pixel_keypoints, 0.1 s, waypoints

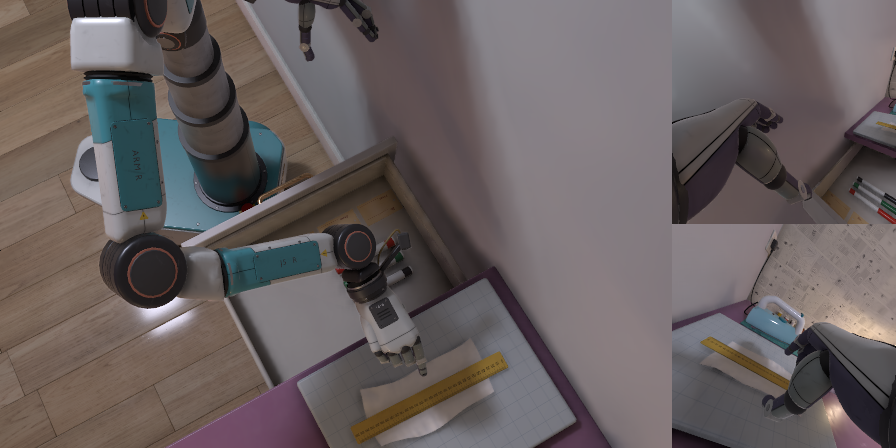R 124 208 1263, 29 57 77, 38 67 -64, 43, tips 15 5 121, 15 90 121, 6 36 86, -9 32 78, -18 32 70. L 8 -307 1304, 33 77 54, -94 21 26, 93, tips 15 10 122, 21 -103 119, 4 -105 123, -13 -106 119, -28 -102 98. Camera 2108, 0 -33 -95

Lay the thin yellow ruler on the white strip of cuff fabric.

done
